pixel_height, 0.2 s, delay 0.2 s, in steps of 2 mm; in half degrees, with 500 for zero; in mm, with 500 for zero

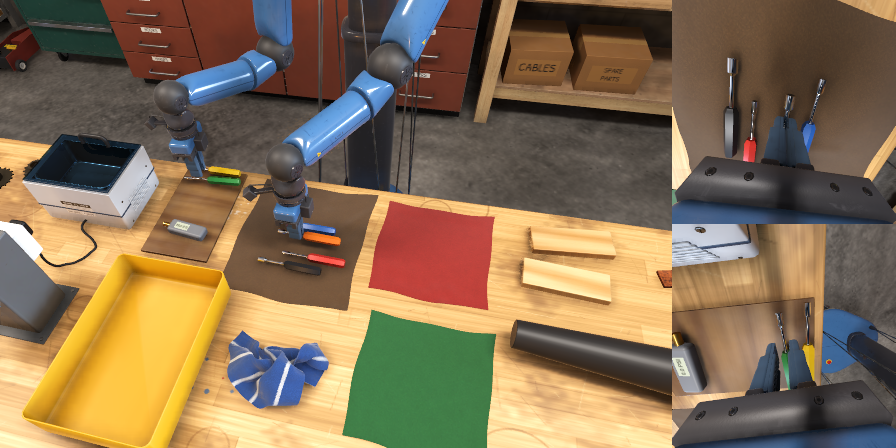R -395 862 884, 0 100 0, 14 0 99, 17. L -130 881 684, 0 100 0, 25 0 97, 5. Camera 1799, -3 78 62, 100 4 0

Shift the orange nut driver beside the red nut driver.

R197168468 L303239455500500500495
